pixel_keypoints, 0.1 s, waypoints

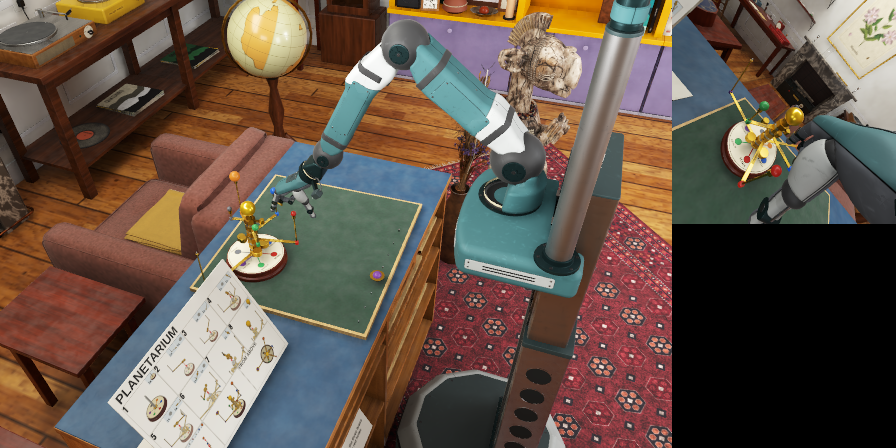R -120 -35 1594, 6 71 71, -96 -15 23, 71, tips 15 -12 123, 16 105 124, 6 43 74. Base. Camera 1241, -4 -75 -66

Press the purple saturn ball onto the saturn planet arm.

R451430500472483499438476500t500499500i500501500m500500499 B500500500
